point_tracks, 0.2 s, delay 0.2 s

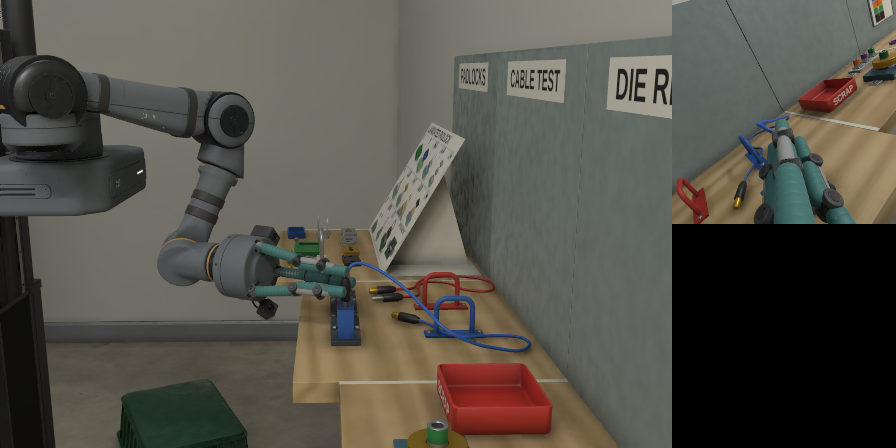R 7 83 1050, 87 9 -48, -47 -11 -88, 18. Camera 1252, 0 -98 -21
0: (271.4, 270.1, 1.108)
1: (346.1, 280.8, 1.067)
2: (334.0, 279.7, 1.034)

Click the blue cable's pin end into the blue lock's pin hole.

0: (272.1, 277.8, 1.110)
1: (343.9, 289.3, 1.062)
2: (337.6, 288.9, 1.044)
